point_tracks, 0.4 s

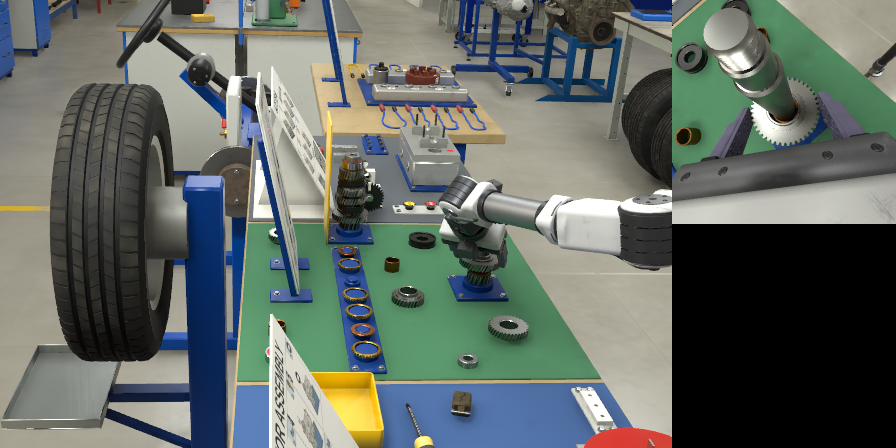R 277 61 1632, 27 46 85, 90 20 -40, 79. Base. Camera 748, 4 -92 -38
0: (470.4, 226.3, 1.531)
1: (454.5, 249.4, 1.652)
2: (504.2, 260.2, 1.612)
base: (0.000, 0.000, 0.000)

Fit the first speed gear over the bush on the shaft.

0: (469.7, 233.5, 1.536)
1: (456.4, 256.4, 1.655)
2: (501.0, 266.3, 1.619)
